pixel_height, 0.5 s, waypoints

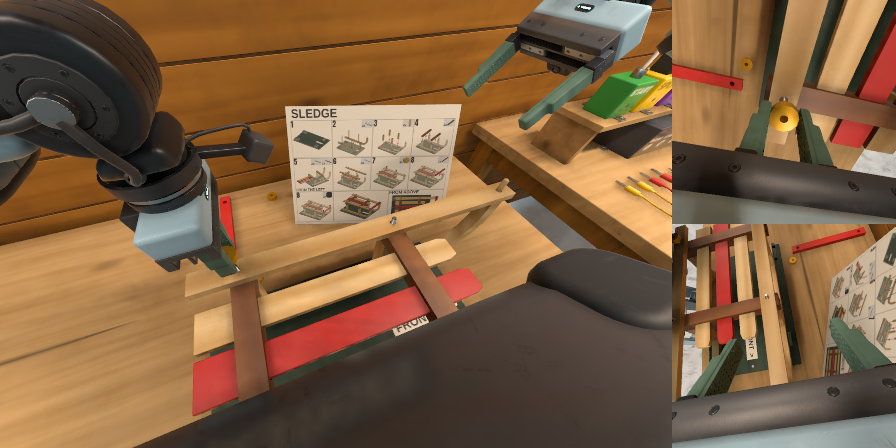R 230 144 334, -66 71 -25, -35 0 94, 96. L -147 260 151, 1 100 0, 34 0 -94, 29. Base. Head -20 52. Camera 514, 0 79 62, 100 0 0

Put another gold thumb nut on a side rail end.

R498099370 L231262230499500501472
